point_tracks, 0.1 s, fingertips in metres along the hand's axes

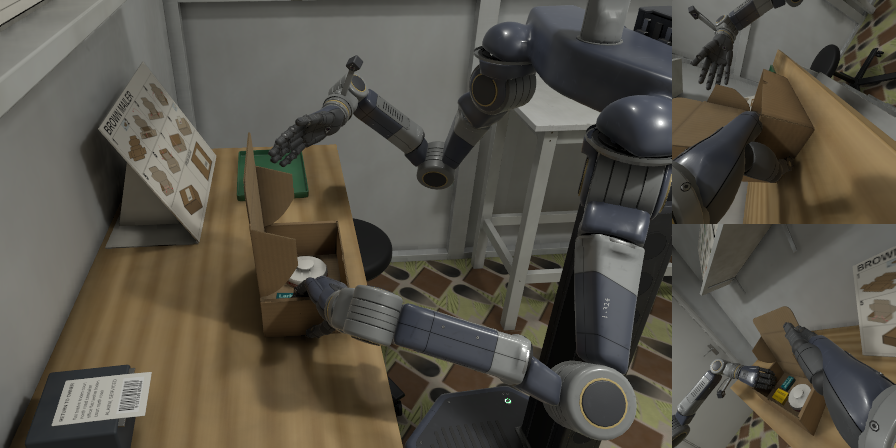R -12 -134 1098, 30 76 -57, -92 8 -38, 30, tips 55 104 74, 27 144 97, 4 154 102, -18 145 98, -39 121 88. L -39 171 972, -50 61 62, -1 71 -71, 6, tips 15 -36 124, 21 -57 124, 4 -58 124, -13 -58 121, -27 -61 109. Base. Camera 678, 0 -85 -53
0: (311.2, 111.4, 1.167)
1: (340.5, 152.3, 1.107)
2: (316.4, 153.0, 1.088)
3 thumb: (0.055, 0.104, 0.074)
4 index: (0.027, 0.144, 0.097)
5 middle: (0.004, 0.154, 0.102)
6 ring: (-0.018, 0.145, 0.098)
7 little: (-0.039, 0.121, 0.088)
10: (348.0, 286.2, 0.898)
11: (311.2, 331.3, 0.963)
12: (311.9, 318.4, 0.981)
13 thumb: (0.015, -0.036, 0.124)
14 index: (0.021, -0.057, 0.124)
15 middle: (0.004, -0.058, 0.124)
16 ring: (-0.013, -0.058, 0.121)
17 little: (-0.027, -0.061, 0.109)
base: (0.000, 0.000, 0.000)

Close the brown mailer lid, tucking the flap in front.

0: (311.4, 105.5, 1.156)
1: (338.1, 152.4, 1.109)
2: (314.6, 151.0, 1.086)
3 thumb: (0.055, 0.104, 0.075)
5 middle: (0.004, 0.153, 0.102)
7 little: (-0.040, 0.123, 0.085)
10: (348.1, 291.4, 0.904)
11: (310.5, 333.6, 0.971)
12: (311.1, 323.7, 0.985)
13 thumb: (0.017, -0.047, 0.120)
14 index: (0.021, -0.055, 0.123)
15 middle: (0.004, -0.056, 0.124)
16 ring: (-0.012, -0.057, 0.121)
